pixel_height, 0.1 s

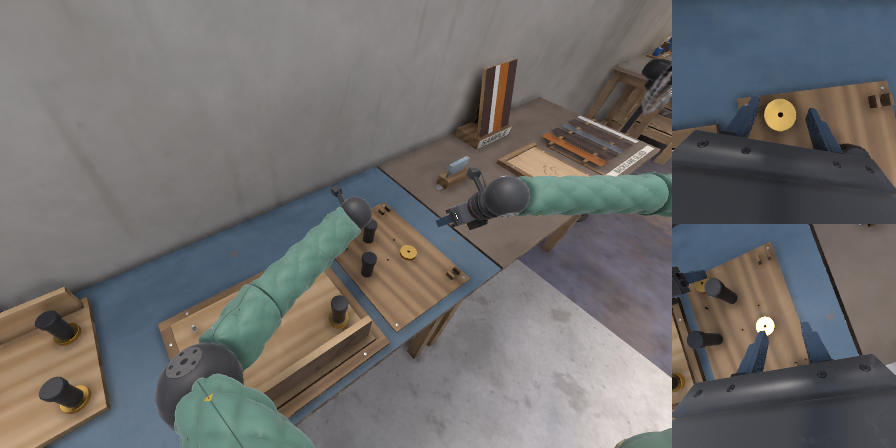R 333 623 599, -23 85 47, 90 0 44, 46. L 35 741 684, -15 81 57, 97 0 26, 65. Base. Camera 795, 2 74 68, 100 -3 0

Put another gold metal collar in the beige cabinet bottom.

R447218172 L338228029500500500500 B500500500
